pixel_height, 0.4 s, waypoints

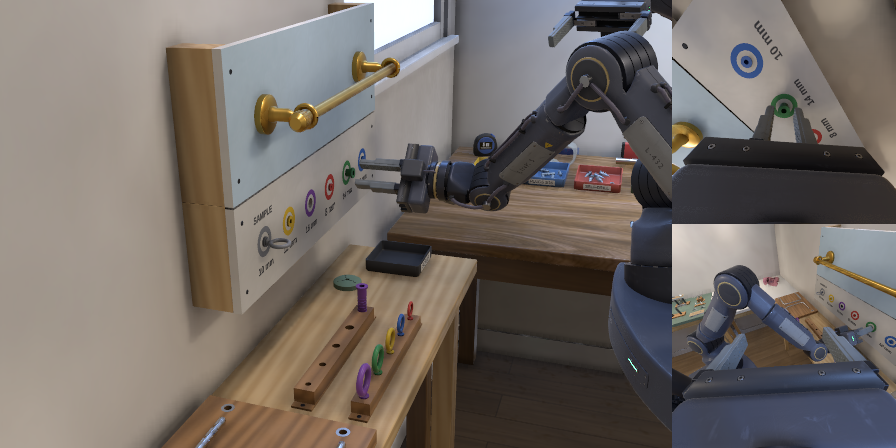R 405 180 1259, -60 35 -72, -76 2 64, 110. L 41 408 1296, -94 0 35, -23 74 -63, 28. Camera 638, -1 36 93, 100 3 0

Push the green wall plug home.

R588039458500500500500 L364173230500500500472
